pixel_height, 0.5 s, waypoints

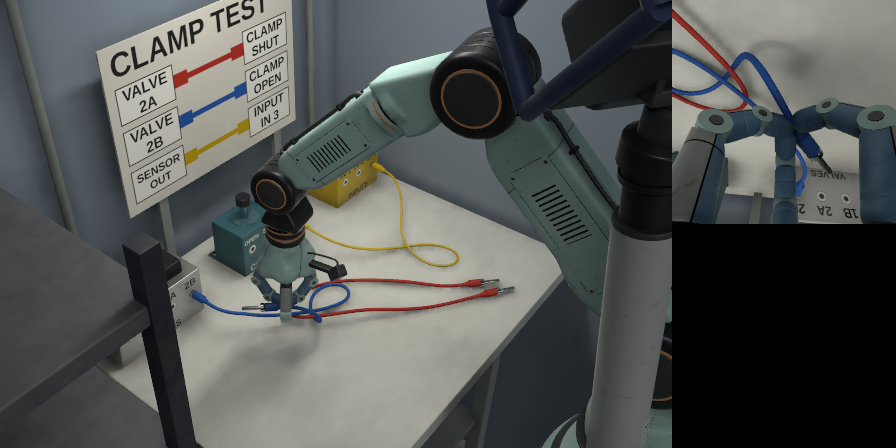R -77 871 896, -2 100 1, -84 -1 -54, 1, tips 0 0 131, 12 9 131, -8 6 130. Base. Camera 954, 0 62 79, 100 0 0

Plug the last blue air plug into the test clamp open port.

R296272067499578503510t500516485i477485479m519488481 B500500500
